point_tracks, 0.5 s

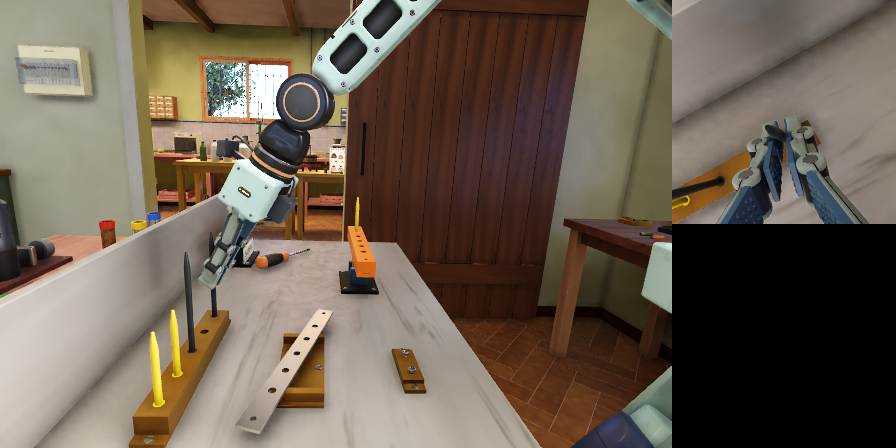R -182 73 537, -52 80 29, 23 -20 95, 6. Base. Camera 293, 3 -97 -22
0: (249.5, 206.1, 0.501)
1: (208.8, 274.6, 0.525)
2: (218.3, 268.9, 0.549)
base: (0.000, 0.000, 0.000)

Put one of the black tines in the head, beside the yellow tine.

0: (256.0, 176.5, 0.501)
1: (216.1, 245.8, 0.527)
2: (223.2, 242.4, 0.546)
